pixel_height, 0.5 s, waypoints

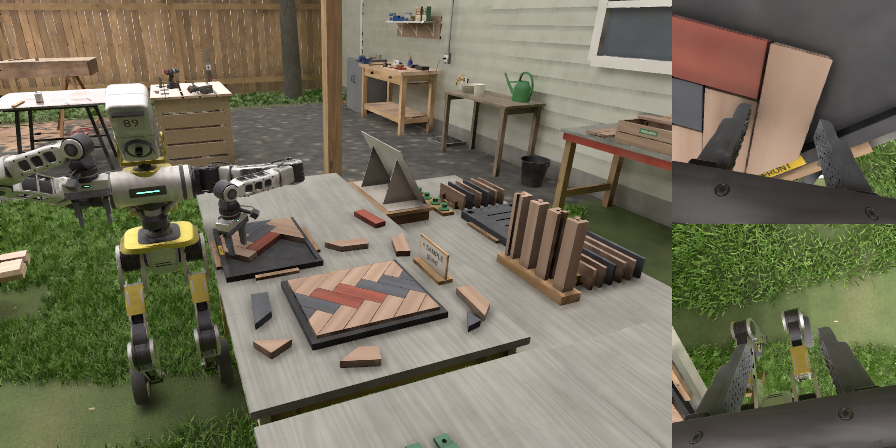R -673 511 1179, 0 100 1, -94 0 -35, 59. L -335 701 1385, 6 99 13, -42 14 -90, 57. Base. Camera 749, 0 41 91, 100 1 0

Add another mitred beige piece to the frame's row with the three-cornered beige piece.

R095219238 L258231072496464497508 B500500500
